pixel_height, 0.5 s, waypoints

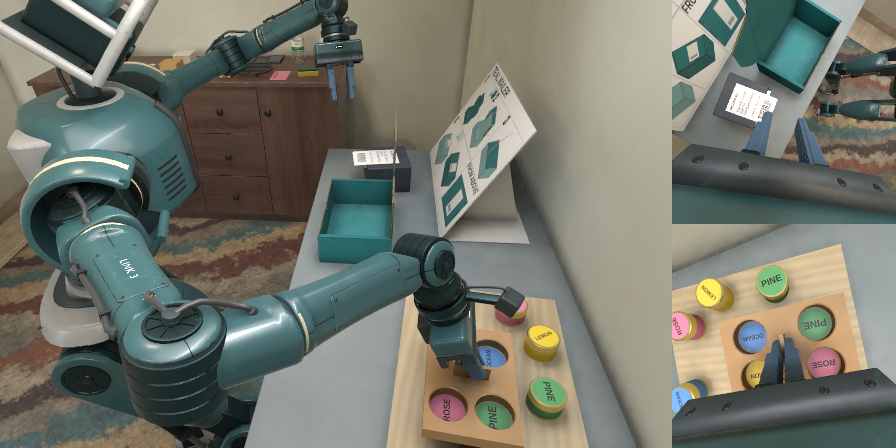R 180 555 414, 42 91 -8, -21 1 -98, 5. L 3 394 1079, 9 90 -44, -98 1 -19, 32. Base. Camera 632, -2 58 81, 100 4 0

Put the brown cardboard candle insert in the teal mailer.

R413308139500496500496 L342094239 B500500500
